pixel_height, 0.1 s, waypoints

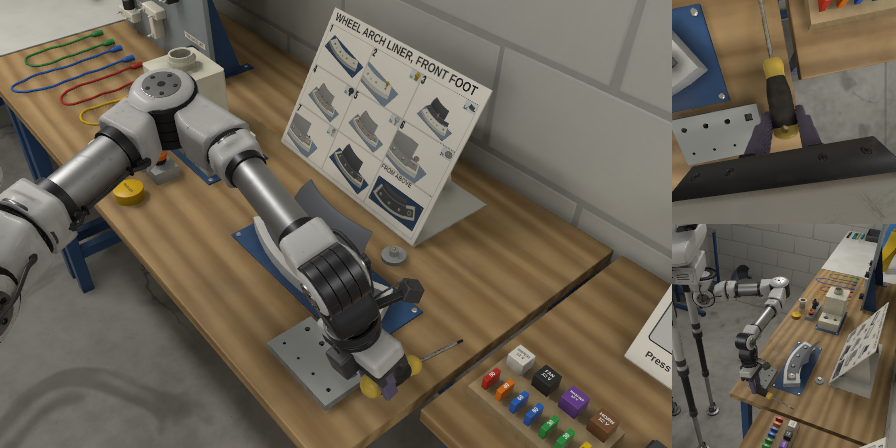R 54 755 540, 26 96 8, 64 -11 -76, 32. Base. Camera 814, 0 66 75, 100 0 0

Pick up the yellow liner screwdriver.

R381371076520498484499 B501500500
